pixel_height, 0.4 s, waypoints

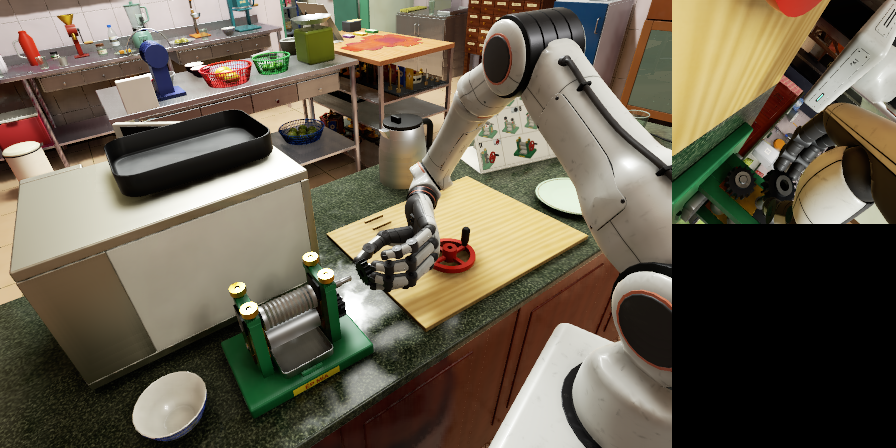R 22 514 594, -87 7 -49, 50 19 -85, 36, tips 22 39 176, 30 95 178, 6 97 178, -18 90 173, -39 93 155. Base. Camera 626, -5 56 83, 100 9 0

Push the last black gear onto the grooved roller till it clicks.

R365271115498499507485t503535488i499478493m501487496r500500500l500500500 B500500500
